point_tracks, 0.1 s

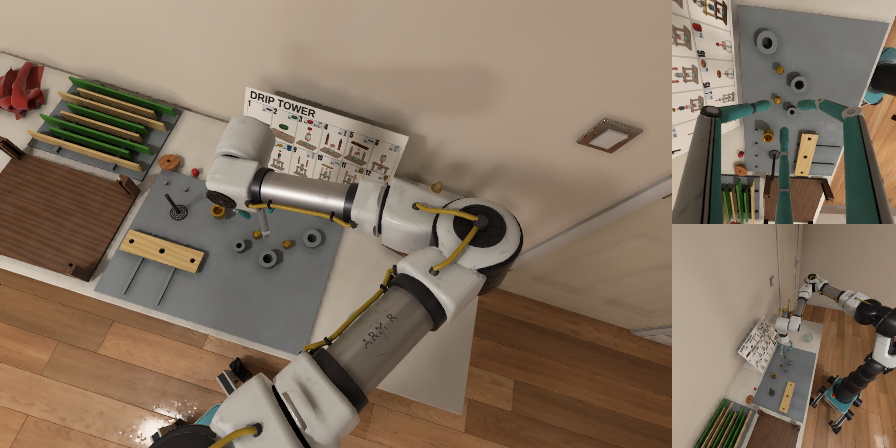R -174 -13 854, -11 38 92, -65 67 -35, 46, tips 0 -30 200, 25 15 200, -25 15 199. Base. Camera 1001, 10 -37 -92
0: (255.1, 194.0, 0.744)
1: (269.9, 207.9, 0.866)
2: (249.2, 227.0, 0.842)
3: (0.000, -0.030, 0.200)
4: (0.025, 0.015, 0.200)
5: (-0.025, 0.015, 0.199)
base: (0.000, 0.000, 0.000)

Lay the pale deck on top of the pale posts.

0: (222.3, 203.7, 0.763)
1: (240.2, 215.1, 0.886)
2: (221.2, 235.7, 0.861)
